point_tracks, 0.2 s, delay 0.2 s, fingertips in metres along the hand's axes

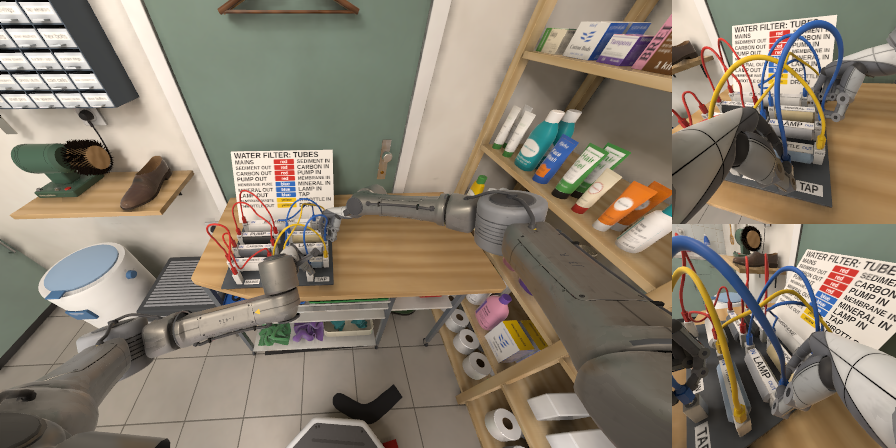R -37 47 809, -30 86 40, -68 -49 55, 0, tips 18 39 122, 19 63 123, 7 48 67, -11 47 60. L -88 135 722, 42 48 77, 54 55 -64, 0, tips 18 -39 122, 19 -63 124, 7 -49 68, -11 -47 60. Base. Head 3 43. Camera 1534, 0 -73 -69
0: (334.5, 206.4, 0.761)
1: (326.5, 237.6, 0.804)
2: (322.8, 234.6, 0.815)
3 thumb: (0.018, 0.039, 0.122)
4 index: (0.019, 0.063, 0.123)
5 middle: (0.007, 0.048, 0.067)
6 ring: (-0.011, 0.047, 0.060)
10: (285.8, 250.4, 0.630)
11: (309.1, 266.9, 0.716)
12: (306.2, 262.6, 0.729)
13 thumb: (0.018, -0.039, 0.122)
14 index: (0.019, -0.063, 0.124)
15 middle: (0.007, -0.049, 0.068)
16 ring: (-0.011, -0.047, 0.060)
base: (0.000, 0.000, 0.000)
head: (0.061, 0.754)

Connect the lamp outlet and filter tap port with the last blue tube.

0: (336.2, 206.6, 0.766)
1: (326.2, 238.0, 0.800)
2: (322.5, 235.1, 0.811)
3 thumb: (0.021, 0.065, 0.109)
4 index: (0.024, 0.039, 0.107)
6 ring: (-0.012, 0.047, 0.060)
10: (286.2, 251.5, 0.633)
11: (309.4, 267.7, 0.719)
12: (306.6, 263.5, 0.732)
13 thumb: (0.022, -0.065, 0.109)
14 index: (0.024, -0.039, 0.109)
15 middle: (0.007, -0.048, 0.068)
